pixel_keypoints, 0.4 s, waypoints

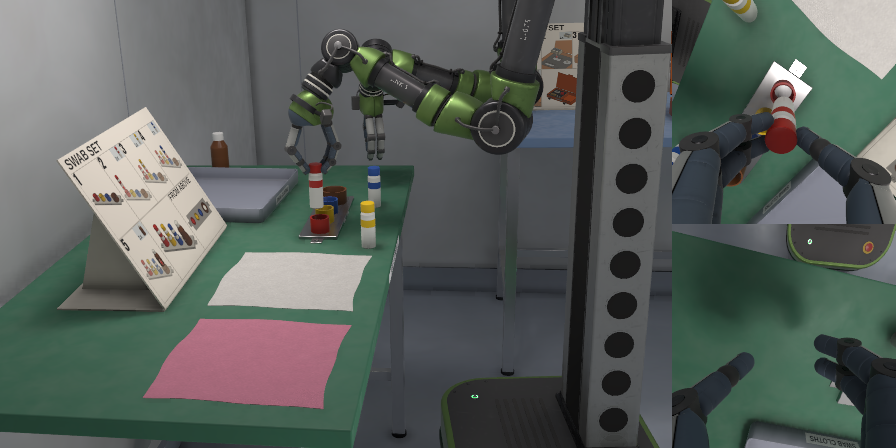R 87 -179 2039, 4 94 33, 15 32 -93, 53, tips 0 -36 145, 12 35 146, -12 35 146. L -44 -118 1710, 5 94 33, -94 15 -31, 18, tips 0 17 145, 12 -17 147, -12 -17 147. Base. Camera 595, -4 -94 -33

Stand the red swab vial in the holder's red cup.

R534315500532383502538394498t500500500i500500500m500500500 L476343499474431500485428498t500488495i500511496m500510496 B500500500
